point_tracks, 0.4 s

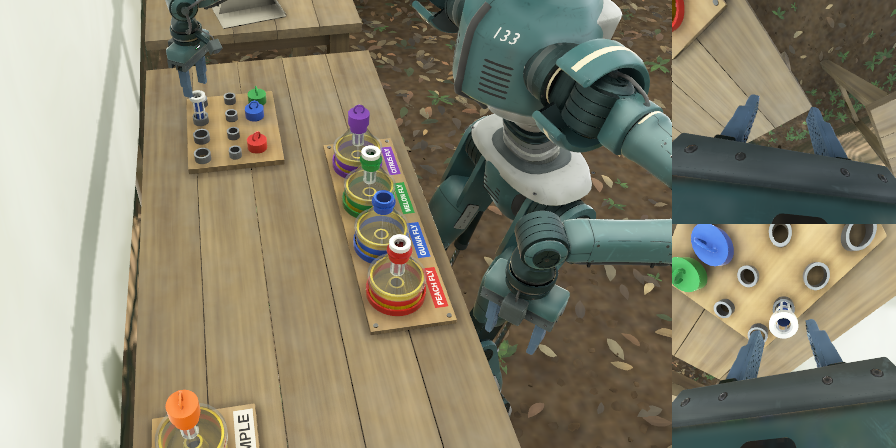R -331 -326 1632, -1 70 71, -40 65 -64, 52. L 270 168 1066, -1 71 71, 80 43 -42, 59. Base. Camera 1053, 0 -70 -71
0: (186.7, 38.4, 1.546)
1: (202.1, 76.0, 1.655)
2: (185.8, 92.1, 1.608)
10: (527.0, 282.2, 0.981)
11: (534.9, 345.7, 1.050)
12: (488.1, 320.0, 1.083)
base: (0.000, 0.000, 0.000)

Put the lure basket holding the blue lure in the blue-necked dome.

0: (187.3, 40.7, 1.549)
1: (202.4, 78.0, 1.658)
2: (186.1, 94.1, 1.612)
10: (527.3, 282.2, 0.981)
11: (535.1, 345.7, 1.050)
12: (488.4, 320.0, 1.083)
